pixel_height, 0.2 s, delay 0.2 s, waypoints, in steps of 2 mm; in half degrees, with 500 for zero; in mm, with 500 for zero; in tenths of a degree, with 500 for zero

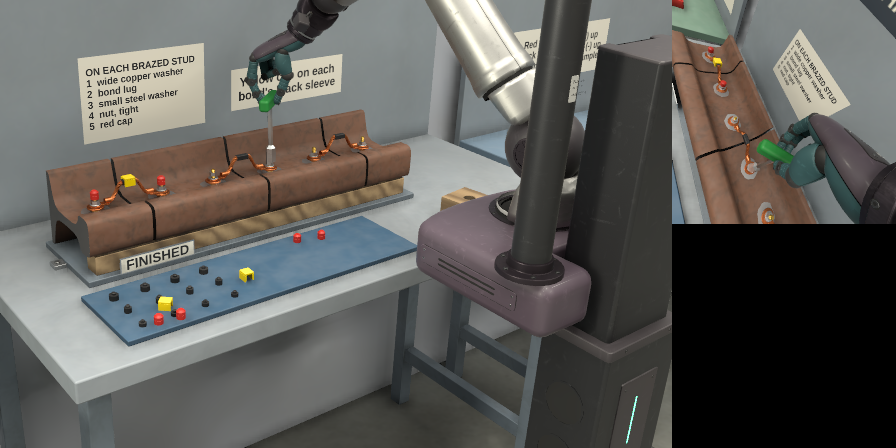R -107 497 1680, 1 100 0, -97 1 25, 14, tips 14 33 124, 22 62 125, 6 62 125, -10 43 56, -22 42 51. Base. Camera 1539, 2 41 91, 100 -4 0

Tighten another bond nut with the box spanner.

R269099519501568500486t505530487i499483494m500486493r500500500l501499501 B499500500
